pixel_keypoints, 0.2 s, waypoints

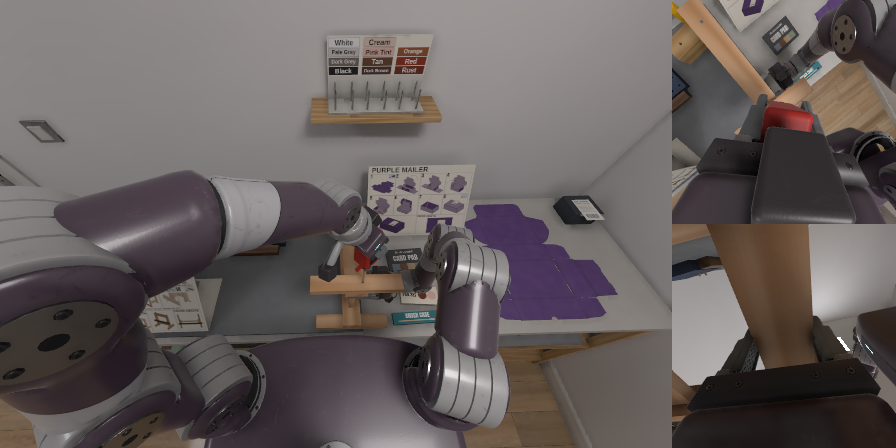R 47 189 823, -100 3 -2, 3 76 -65, 70. L 75 45 551, 36 31 88, 69 55 -47, 46. Base. Head -1 53. Camera 927, 0 -60 -80

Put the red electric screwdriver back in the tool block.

R551585500513570496515604504 L517506508544542510525519502 B500500500
